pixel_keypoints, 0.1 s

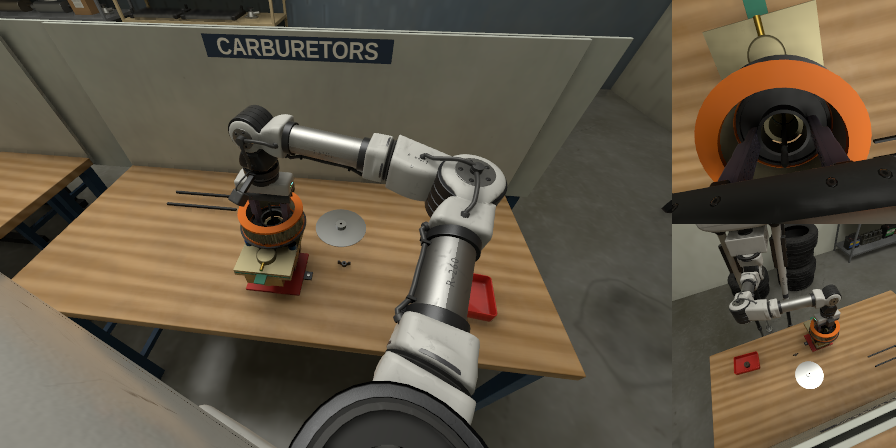R -149 -14 649, -1 68 73, -99 -10 8, 55. Base. Head 26 47. Camera 635, 0 -68 -73

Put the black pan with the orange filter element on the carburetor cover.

R428432509450495508424490507 B500500500 E501500
